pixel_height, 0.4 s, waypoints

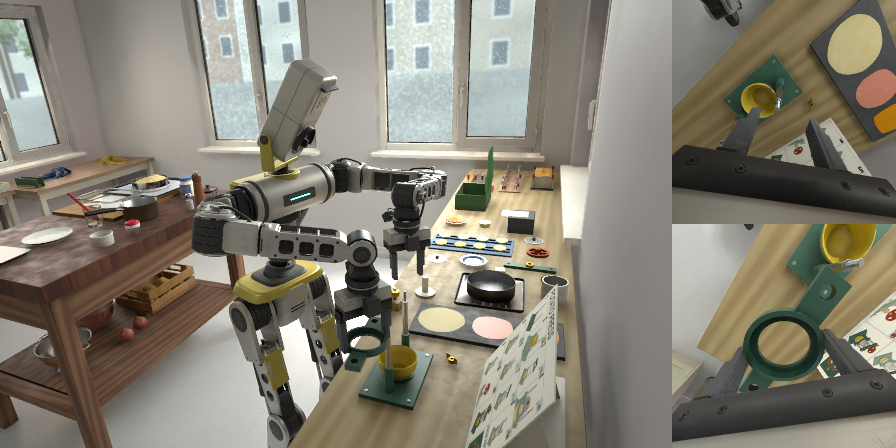R 26 565 824, 0 100 0, 89 0 46, 91. L 152 541 1074, 0 100 -1, 97 0 24, 59. Base. Camera 807, -2 35 94, 100 6 0

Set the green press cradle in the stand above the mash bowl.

R387292281500507500490 L421257242501499501469 B500500500
